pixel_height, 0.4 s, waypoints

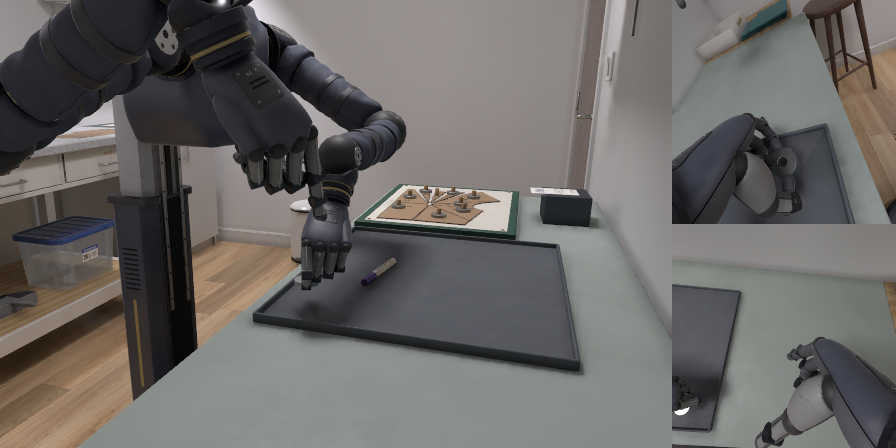R -59 108 580, -8 84 54, 74 41 -53, 72, tips 15 -12 123, 15 106 124, 6 44 75, -10 40 66, -21 39 60. L -45 320 824, -17 99 0, 2 0 100, 20, tips 17 -22 106, 17 -71 107, 7 -44 67, -10 -41 59, -21 -40 54. Base. Camera 363, 0 26 97, 100 0 0

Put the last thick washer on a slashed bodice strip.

R278181255t500500500i500500500m500500500r500500500l500500500 L337270056500480500485t500498499i501505499m500499498r500499499l500499500 B500500500
